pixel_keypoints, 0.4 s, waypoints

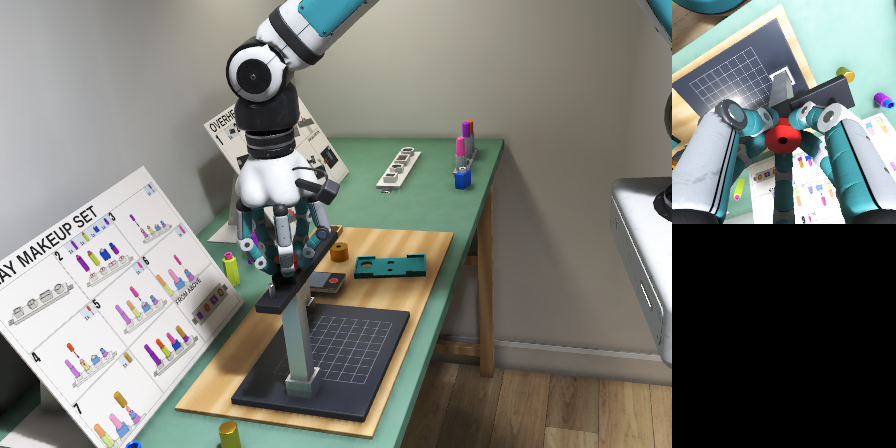R -65 46 964, 9 91 41, -98 1 20, 28, tips 0 -21 147, 19 -6 147, 12 17 147, -14 19 147, -22 -7 146. Base. Camera 670, -10 -90 -42

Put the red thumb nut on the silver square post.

R438424500455558492443544510t500509496i486505493m490488493r510488492l513502494 B500500500
